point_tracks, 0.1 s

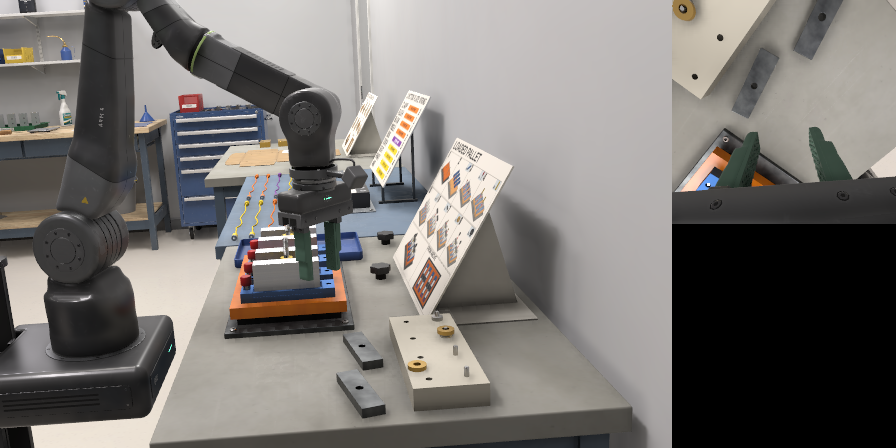R -24 64 1070, 6 97 24, -67 22 -71, 48. Base. Camera 454, -6 -97 -23
0: (313.7, 186.7, 1.041)
1: (334.2, 260.0, 1.094)
2: (303.0, 271.7, 1.046)
base: (0.000, 0.000, 0.000)

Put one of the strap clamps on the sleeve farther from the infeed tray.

0: (328.0, 212.6, 0.998)
1: (353.1, 289.4, 1.042)
2: (312.9, 300.1, 1.008)
